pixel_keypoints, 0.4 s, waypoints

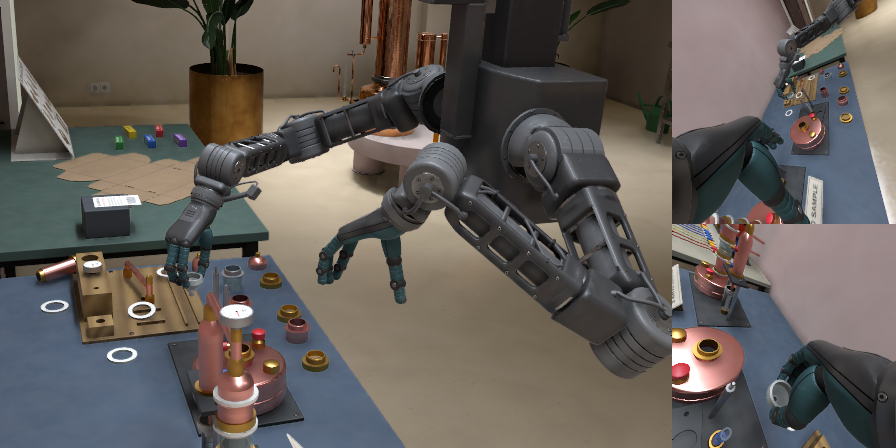R -276 99 1623, -6 93 35, -54 27 -80, 35, tips 15 22 124, 24 72 125, 6 72 125, -11 43 55. L 45 89 1258, -5 93 35, 81 24 -53, 96, tips 15 12 123, 21 -106 124, 4 -106 125, -13 -107 122. Base. Camera 851, 5 -94 -35

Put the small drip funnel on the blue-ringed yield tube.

R384506521390586517377597524t502517496i499491498m500491497r500500500 L534475500 B500500500
